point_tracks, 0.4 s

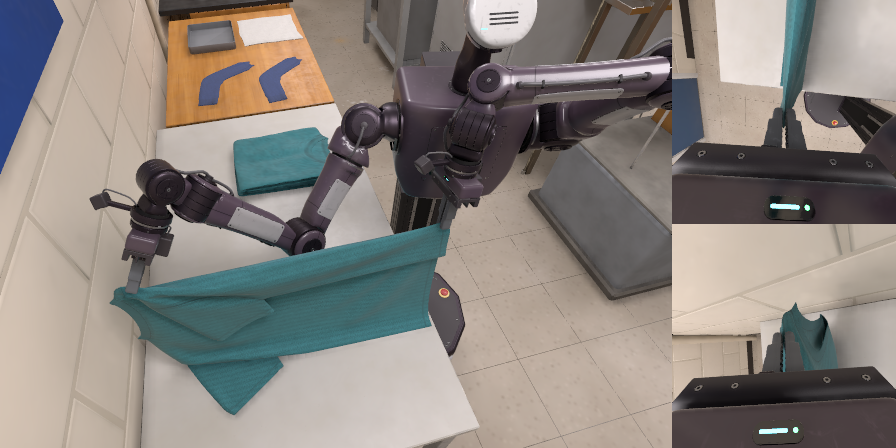R -380 114 758, -35 90 25, -22 -34 91, 3. L 229 -5 853, -9 80 60, -24 -60 76, 4. Base. Camera 987, -1 -65 -76
0: (147.7, 226.3, 0.729)
1: (131.0, 286.9, 0.748)
2: (134.0, 281.0, 0.769)
10: (458.7, 170.9, 0.782)
11: (440.8, 217.3, 0.863)
12: (445.8, 224.0, 0.844)
base: (0.000, 0.000, 0.000)

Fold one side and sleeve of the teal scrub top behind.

0: (148.3, 226.1, 0.735)
1: (132.0, 286.1, 0.755)
2: (134.9, 280.1, 0.776)
10: (456.3, 171.2, 0.788)
11: (439.1, 216.8, 0.870)
12: (444.1, 223.7, 0.851)
